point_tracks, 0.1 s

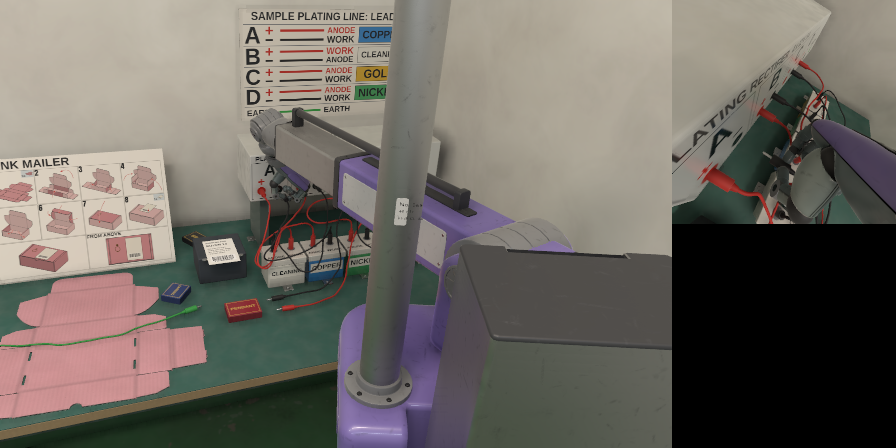R -130 -55 1441, -36 79 50, 89 14 43, 0, tips 19 38 104, 19 58 104, 7 33 70, -8 29 64, -17 31 56. Base. Camera 819, 5 -88 -47
0: (299.5, 161.4, 1.381)
1: (280.0, 200.6, 1.437)
2: (287.4, 201.8, 1.445)
3: (0.019, 0.038, 0.104)
4: (0.019, 0.058, 0.104)
5: (0.007, 0.033, 0.070)
6: (-0.008, 0.029, 0.064)
7: (-0.017, 0.031, 0.056)
base: (0.000, 0.000, 0.000)

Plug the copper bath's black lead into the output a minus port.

0: (296.5, 159.5, 1.406)
1: (277.1, 198.0, 1.462)
2: (284.3, 199.1, 1.471)
3: (0.021, 0.056, 0.088)
4: (0.023, 0.042, 0.093)
6: (-0.009, 0.029, 0.063)
7: (-0.016, 0.031, 0.057)
